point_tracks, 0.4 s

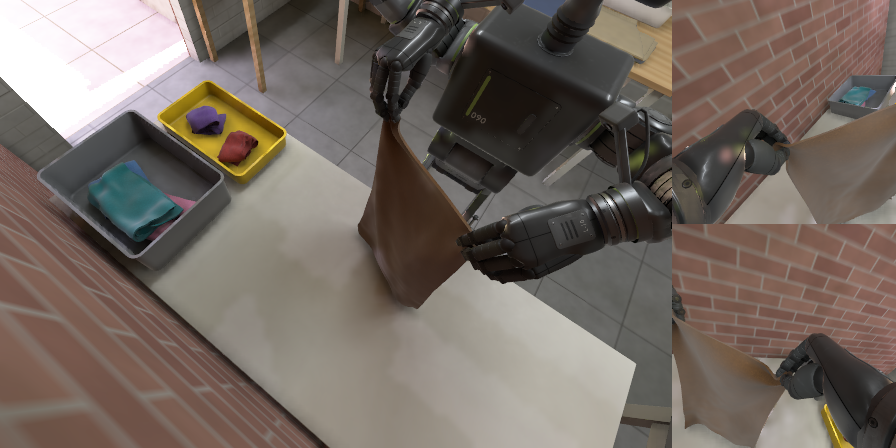R 102 -184 542, -7 79 61, -84 28 -47, 0, tips 9 47 121, 18 51 124, 3 57 126, -12 46 120, -28 51 109. L 190 23 454, -41 22 89, 86 -24 45, 0, tips 14 -49 120, 18 -59 126, 3 -52 123, -12 -49 122, -27 -52 109. Base. Camera 892, 7 -42 -90
0: (411.2, 30.1, 0.470)
1: (400.3, 112.1, 0.547)
2: (391.4, 113.5, 0.538)
3: (0.009, 0.047, 0.121)
4: (0.018, 0.051, 0.124)
5: (0.003, 0.057, 0.126)
6: (-0.012, 0.046, 0.120)
7: (-0.028, 0.051, 0.109)
10: (558.2, 220.0, 0.347)
11: (475.8, 237.9, 0.458)
12: (466.2, 241.6, 0.449)
13: (0.014, -0.049, 0.120)
14: (0.018, -0.059, 0.126)
15: (0.003, -0.052, 0.123)
16: (-0.012, -0.049, 0.122)
17: (-0.027, -0.052, 0.109)
base: (0.000, 0.000, 0.000)

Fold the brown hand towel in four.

0: (381.7, 51.8, 0.488)
1: (376.1, 128.7, 0.563)
2: (367.0, 130.4, 0.554)
3: (0.020, 0.073, 0.107)
4: (0.019, 0.036, 0.117)
5: (0.005, 0.046, 0.120)
6: (-0.011, 0.045, 0.119)
10: (514.4, 240.6, 0.362)
11: (444.8, 253.1, 0.473)
12: (435.0, 257.0, 0.464)
13: (0.019, -0.071, 0.108)
14: (0.020, -0.037, 0.117)
15: (0.004, -0.047, 0.120)
16: (-0.012, -0.050, 0.122)
